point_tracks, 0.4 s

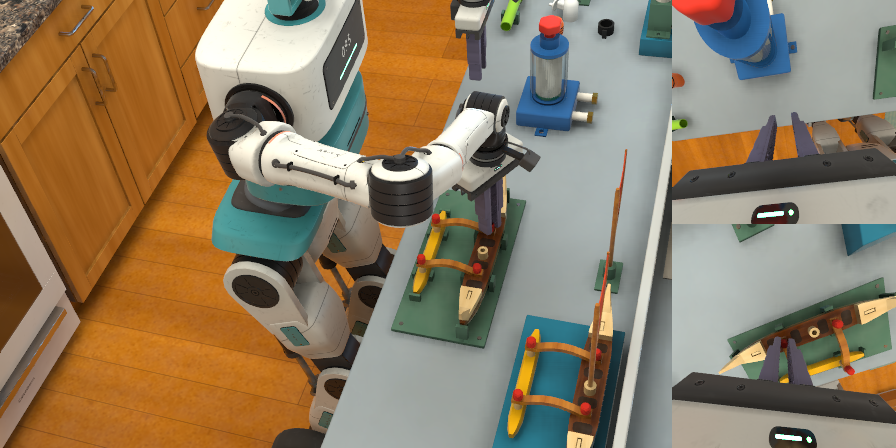R 275 -2 1755, 14 68 72, -75 55 -38, 13. L 286 -314 1976, 14 68 72, -32 72 -62, 28. Base. Camera 1368, -14 -68 -72
0: (486.9, 173.6, 1.669)
1: (495.2, 216.9, 1.761)
2: (482.5, 226.9, 1.748)
10: (474.6, 17.7, 1.890)
11: (474.0, 74.6, 1.961)
12: (479.5, 59.9, 1.991)
base: (0.000, 0.000, 0.000)

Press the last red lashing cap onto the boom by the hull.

0: (487.3, 171.5, 1.665)
1: (492.8, 216.9, 1.754)
2: (485.1, 223.0, 1.747)
10: (475.2, 17.6, 1.890)
11: (474.5, 74.5, 1.961)
12: (480.0, 59.8, 1.991)
